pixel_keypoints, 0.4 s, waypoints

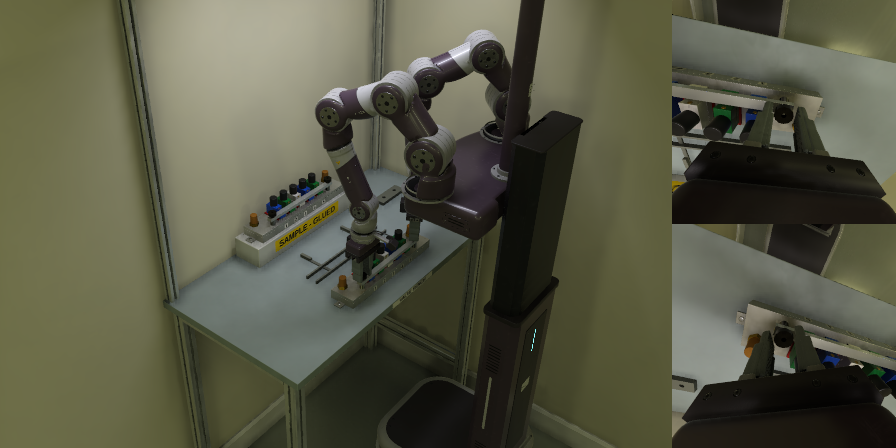R 235 27 2287, 1 83 56, -17 55 -82, 31. L 73 138 2122, 0 82 57, -64 43 -64, 31. Base. Camera 1382, 0 -83 -56

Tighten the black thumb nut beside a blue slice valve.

R579461500572507498583518502 L526520500526581498524564502 B500500500
